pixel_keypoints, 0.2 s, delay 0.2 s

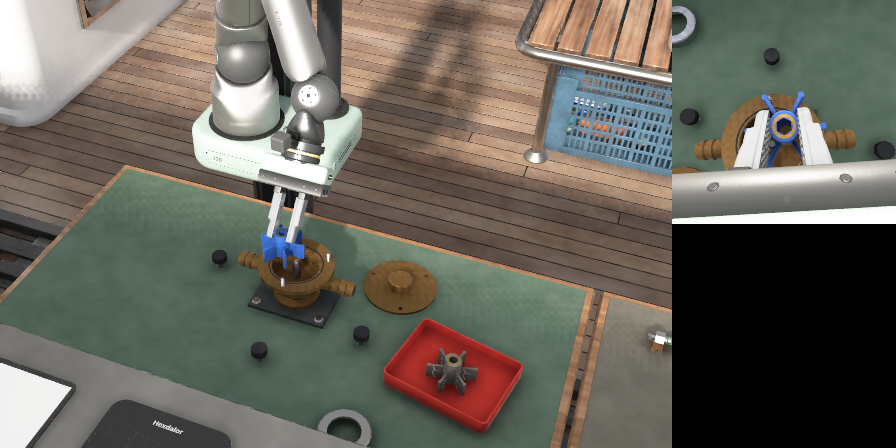R -87 14 1384, -24 97 9, -93 -26 27, 23. Camera 1081, 1 -75 -66

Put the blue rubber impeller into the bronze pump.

R473411510465520511454516506
